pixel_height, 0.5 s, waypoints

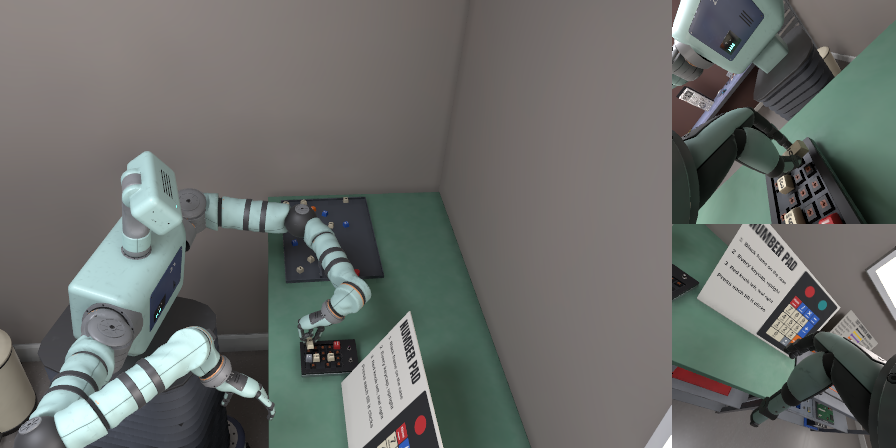R -150 1108 749, 0 100 0, 98 0 -21, 81, tips 13 -10 103, 18 89 104, 3 90 105. L -35 1278 1072, -6 100 -1, 99 6 16, 6, tips 14 -25 104, 13 -49 106, 5 -38 52. Camera 1331, 2 63 77, 100 -3 0

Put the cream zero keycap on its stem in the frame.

R247406224500500500500t500500500 L306343052500508500494t501491498i502509497m500500500
